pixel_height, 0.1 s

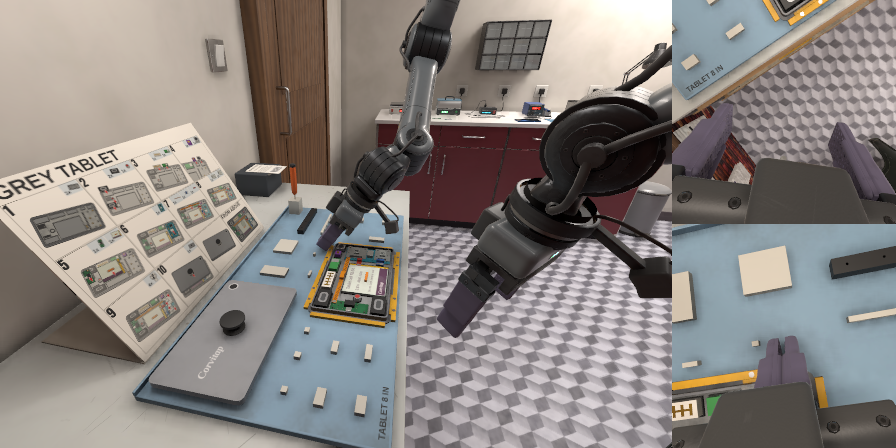R -28 363 601, -55 83 11, 21 0 98, 4. L 167 257 285, -16 96 23, 82 0 58, 94. Base. Camera 395, -1 47 88, 100 1 0

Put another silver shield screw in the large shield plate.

R324239037500500500501 L479301138 B500500500
